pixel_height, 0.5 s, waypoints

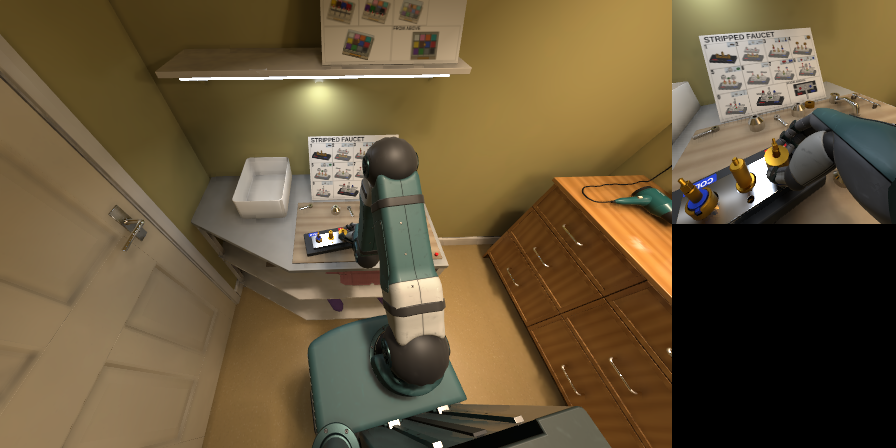R 33 750 544, -59 69 41, 57 0 82, 29, tips 14 26 124, 24 70 125, 6 69 125. Base. Head -12 52. Camera 821, 0 78 62, 100 0 0

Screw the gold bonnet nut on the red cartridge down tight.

R342232072478447439508t500495500i500505500m500505500 B500500500
